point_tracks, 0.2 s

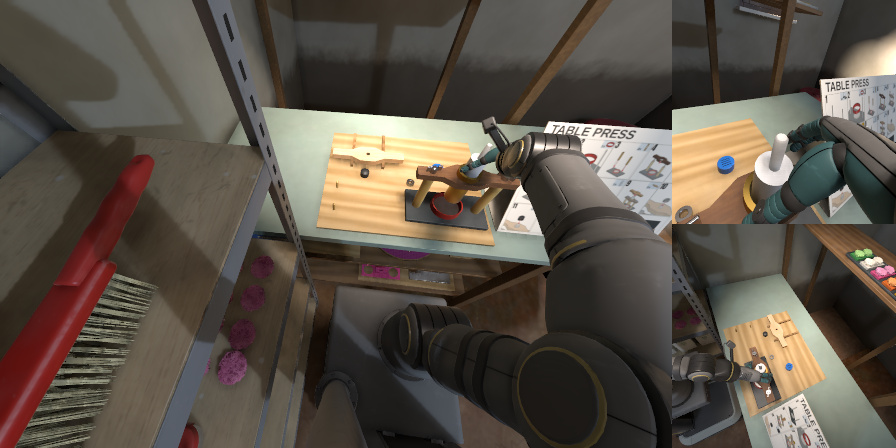R 340 -146 529, -24 2 97, 89 -40 23, 81, tips 13 -9 104, 18 87 105, 3 88 105. Base. Camera 1393, 0 -51 -86
0: (536.1, 142.0, 0.413)
1: (463.3, 168.3, 0.518)
2: (494.9, 153.8, 0.541)
3: (0.013, -0.009, 0.104)
4: (0.018, 0.087, 0.105)
5: (0.003, 0.088, 0.105)
base: (0.000, 0.000, 0.000)

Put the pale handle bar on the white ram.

0: (551.8, 139.6, 0.386)
1: (471.7, 168.2, 0.490)
2: (504.0, 152.5, 0.514)
3: (0.013, -0.010, 0.104)
